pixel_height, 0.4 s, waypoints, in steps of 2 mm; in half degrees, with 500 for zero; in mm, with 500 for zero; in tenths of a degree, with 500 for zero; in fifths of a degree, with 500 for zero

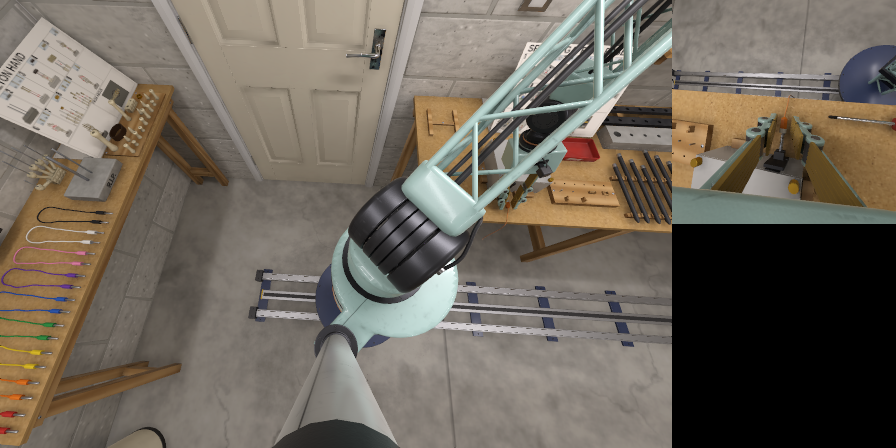R 610 768 383, 23 93 -28, -96 26 8, 28. Base. Head -45 69. Camera 1627, 0 93 36, 100 0 0

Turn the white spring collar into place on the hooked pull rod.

R508201430500500500472 B500500500
